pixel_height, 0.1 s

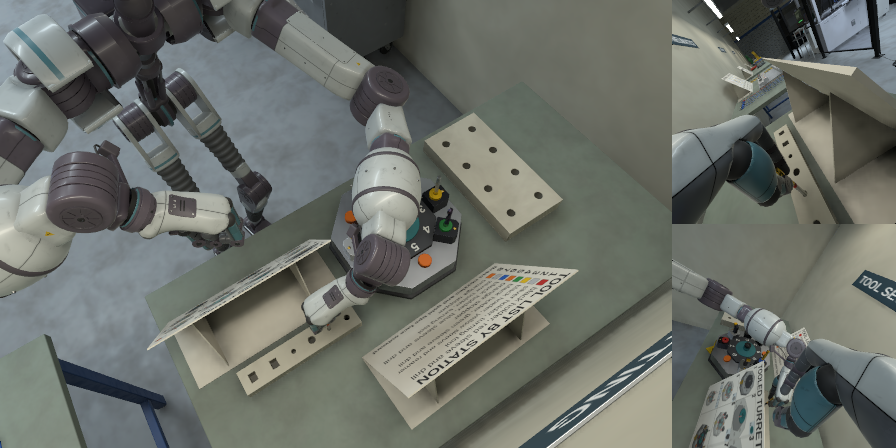R -253 733 356, 1 100 -1, 100 -1 10, 10, tips 21 37 153, 23 79 155, 9 55 93. L -93 1044 304, -6 100 -3, 86 7 51, 0, tips 21 -47 152, 24 -70 154, 9 -54 86. Base. Camera 1164, -6 89 46, 100 7 0

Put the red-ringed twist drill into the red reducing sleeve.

R219240431t501500500i500500500m500500500 L323312159500500500501t501493498i501507498m500500497 B500500500
